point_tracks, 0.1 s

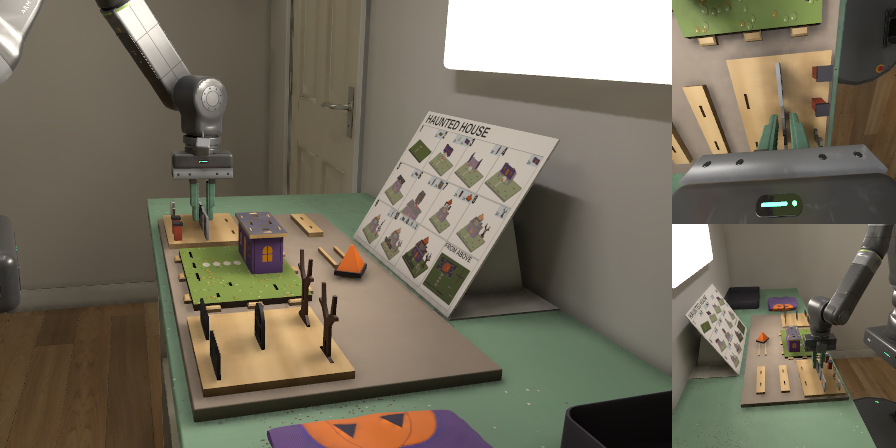R -259 -20 1214, -4 96 26, -95 4 -31, 16. Base. Camera 366, 4 -96 -26
0: (201.0, 151.3, 1.182)
1: (211.1, 212.3, 1.219)
2: (192.4, 213.0, 1.208)
base: (0.000, 0.000, 0.000)

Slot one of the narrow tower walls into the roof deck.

0: (201.2, 151.2, 1.181)
1: (207.2, 212.4, 1.215)
2: (196.8, 212.8, 1.209)
